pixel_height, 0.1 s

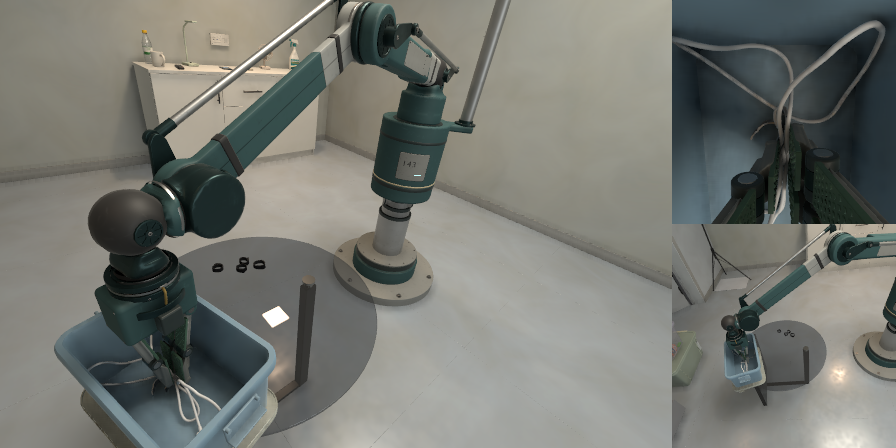R -239 526 334, 0 100 -1, 56 1 83, 8. Camera 582, 5 51 86, 99 -10 0

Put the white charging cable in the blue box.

R169368051501498500497
